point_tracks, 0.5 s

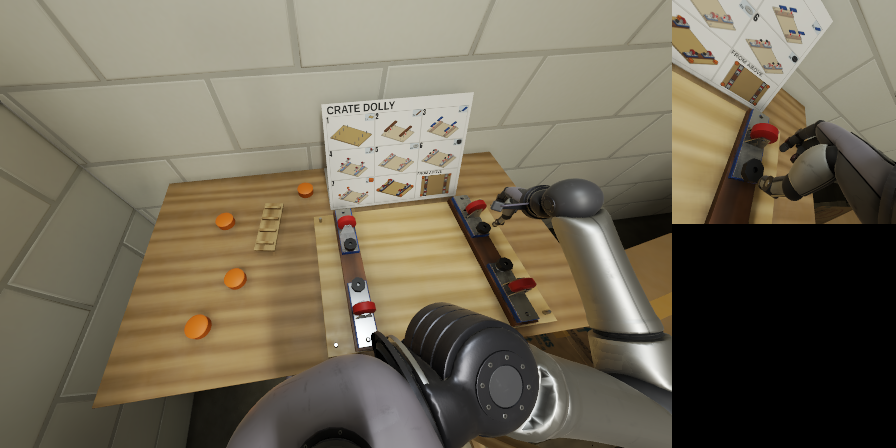R 402 -24 569, 0 54 84, 32 -80 52, 25, tips 13 13 105, 12 66 105, 5 37 62, -8 34 55. Base. Head -23 57. Camera 593, 0 -54 -84
0: (529.3, 180.0, 0.468)
1: (495.4, 220.8, 0.557)
2: (494.6, 206.8, 0.581)
3: (0.013, 0.013, 0.105)
4: (0.012, 0.066, 0.105)
5: (0.005, 0.037, 0.062)
6: (-0.008, 0.034, 0.055)
base: (0.000, 0.000, 0.000)
head: (-0.398, 0.999)

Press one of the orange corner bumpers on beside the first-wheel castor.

0: (529.2, 180.0, 0.468)
1: (495.9, 229.9, 0.543)
2: (494.0, 198.8, 0.595)
3: (0.013, -0.010, 0.104)
4: (0.020, 0.090, 0.105)
5: (0.005, 0.085, 0.106)
